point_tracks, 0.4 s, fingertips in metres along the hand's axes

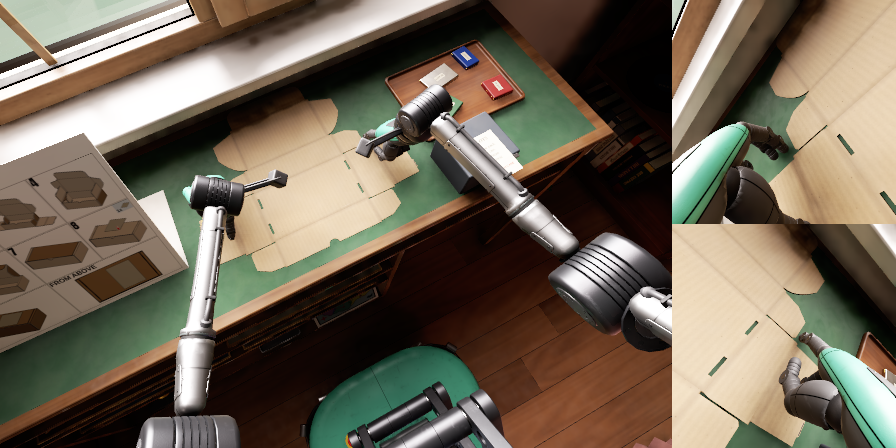R 124 -121 769, 24 57 78, -43 -66 62, 0, tips 32 83 87, 27 143 97, 5 40 64, -10 37 59, -21 38 54. L -228 -17 741, -12 56 82, 46 76 -45, 78, tips 15 0 125, 24 -93 126, 6 -93 125, -10 -40 66, -21 -39 60. Base. Camera 1476, -5 -36 -93
0: (386.3, 120.0, 0.675)
1: (396.5, 168.0, 0.763)
2: (391.5, 162.6, 0.775)
3 thumb: (0.032, 0.083, 0.087)
4 index: (0.027, 0.143, 0.097)
5 middle: (0.005, 0.040, 0.064)
6 ring: (-0.010, 0.037, 0.059)
7 little: (-0.021, 0.038, 0.054)
10: (212.8, 175.4, 0.642)
11: (230.2, 233.7, 0.719)
12: (214.6, 197.0, 0.763)
13 thumb: (0.015, 0.000, 0.125)
14 index: (0.024, -0.093, 0.126)
15 middle: (0.006, -0.093, 0.125)
16 ring: (-0.010, -0.040, 0.066)
17 little: (-0.021, -0.039, 0.060)
base: (0.000, 0.000, 0.000)

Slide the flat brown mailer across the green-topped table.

0: (386.3, 120.5, 0.677)
1: (396.4, 168.3, 0.765)
2: (391.4, 163.0, 0.777)
10: (213.3, 175.8, 0.644)
11: (230.7, 234.3, 0.719)
12: (215.2, 197.5, 0.765)
14 index: (0.025, -0.094, 0.125)
16 ring: (-0.010, -0.041, 0.066)
17 little: (-0.021, -0.040, 0.060)
